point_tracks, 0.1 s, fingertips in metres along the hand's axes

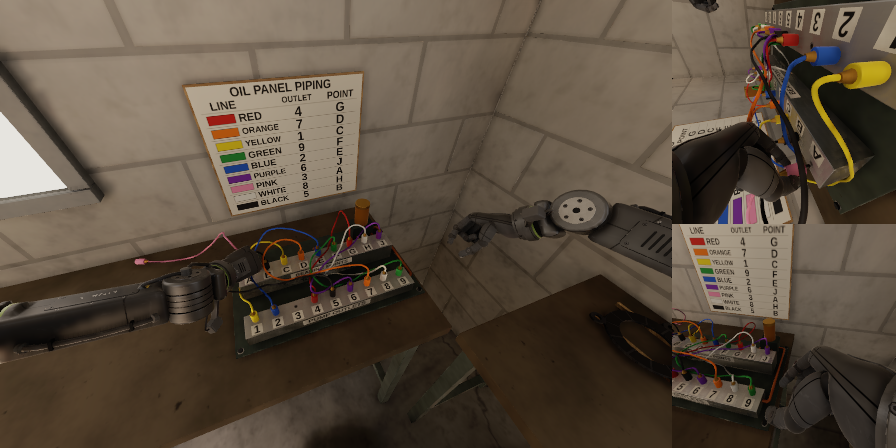R 264 48 529, -57 72 39, -21 -59 78, 16, tips 13 19 104, 13 59 105, 5 36 63, -8 33 56, -18 33 50. L -221 100 594, -40 4 91, -85 35 -39, 5, tips 14 -26 105, 13 -52 105, 6 -37 57, -8 -35 50, -18 -34 46. Base. Head 0 42. Camera 569, 0 -74 -67
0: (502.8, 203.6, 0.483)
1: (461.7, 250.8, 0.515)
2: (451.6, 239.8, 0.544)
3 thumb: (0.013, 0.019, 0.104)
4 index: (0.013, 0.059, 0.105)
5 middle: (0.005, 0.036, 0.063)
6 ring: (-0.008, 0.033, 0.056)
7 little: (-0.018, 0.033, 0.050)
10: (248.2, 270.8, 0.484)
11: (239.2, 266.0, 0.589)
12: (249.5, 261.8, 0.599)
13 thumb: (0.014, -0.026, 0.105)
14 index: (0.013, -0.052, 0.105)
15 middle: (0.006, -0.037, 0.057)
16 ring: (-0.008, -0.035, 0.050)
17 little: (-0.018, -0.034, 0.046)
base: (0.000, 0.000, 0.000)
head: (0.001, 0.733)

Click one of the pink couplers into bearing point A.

0: (502.8, 203.6, 0.483)
1: (461.8, 250.9, 0.515)
2: (451.7, 239.8, 0.544)
5 middle: (0.005, 0.036, 0.062)
6 ring: (-0.008, 0.034, 0.056)
7 little: (-0.018, 0.033, 0.051)
10: (248.5, 270.9, 0.485)
11: (240.5, 265.7, 0.590)
12: (248.7, 262.3, 0.598)
13 thumb: (0.013, -0.030, 0.104)
14 index: (0.014, -0.047, 0.104)
15 middle: (0.005, -0.037, 0.056)
17 little: (-0.018, -0.034, 0.045)
